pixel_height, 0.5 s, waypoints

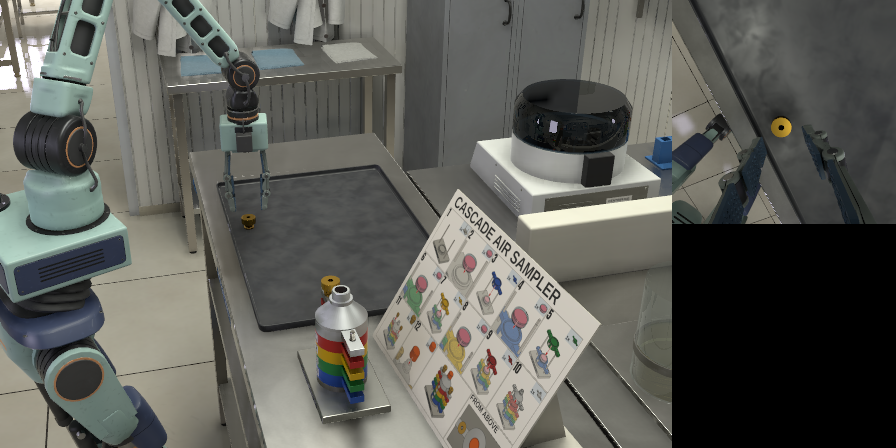R -197 835 1693, 0 100 -1, 99 0 10, 52. Base. Camera 910, -1 47 88, 100 1 0

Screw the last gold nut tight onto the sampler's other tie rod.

R247211040501498500500 B500500500
